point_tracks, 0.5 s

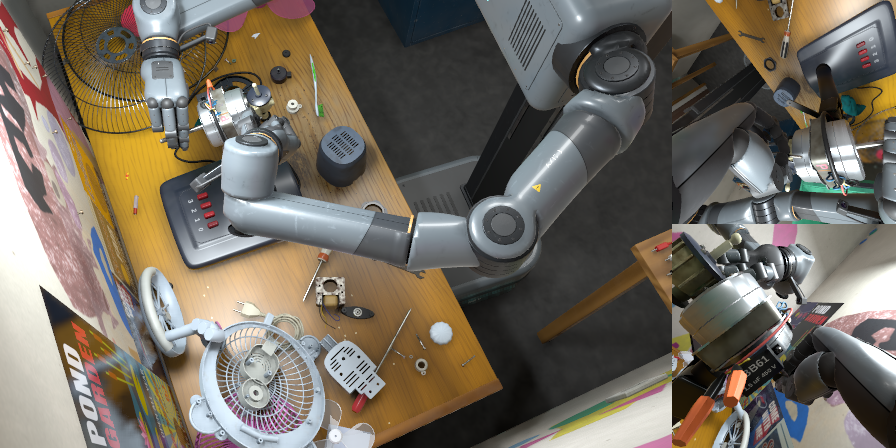R -265 -141 1129, 0 88 47, 20 46 -86, 0, tips 16 43 122, 24 51 125, 6 48 123, -14 43 56. L -130 -174 1090, -31 -74 60, -57 -36 -74, 0, tips 17 -39 107, 24 -51 109, 6 -45 65, -13 -42 58. Base. Camera 1384, 4 -38 -93
0: (170.5, 69.7, 1.072)
1: (178.8, 137.6, 1.138)
2: (178.7, 141.8, 1.121)
3: (0.016, 0.043, 0.122)
4: (0.024, 0.051, 0.125)
5: (0.006, 0.048, 0.123)
6: (-0.014, 0.043, 0.056)
10: (274.7, 166.9, 1.018)
11: (251.6, 113.6, 1.083)
12: (259.6, 119.4, 1.098)
13: (0.017, -0.039, 0.107)
14: (0.024, -0.051, 0.109)
15: (0.006, -0.045, 0.065)
16: (-0.013, -0.042, 0.058)
base: (0.000, 0.000, 0.000)

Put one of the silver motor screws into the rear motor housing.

0: (171.4, 69.1, 1.073)
1: (179.5, 136.9, 1.139)
2: (179.6, 141.1, 1.122)
3: (0.021, 0.070, 0.108)
4: (0.022, 0.033, 0.117)
5: (0.006, 0.038, 0.117)
6: (-0.013, 0.042, 0.056)
10: (275.4, 168.8, 1.027)
11: (252.5, 115.6, 1.091)
12: (258.2, 122.9, 1.107)
13: (0.018, -0.040, 0.106)
14: (0.024, -0.047, 0.107)
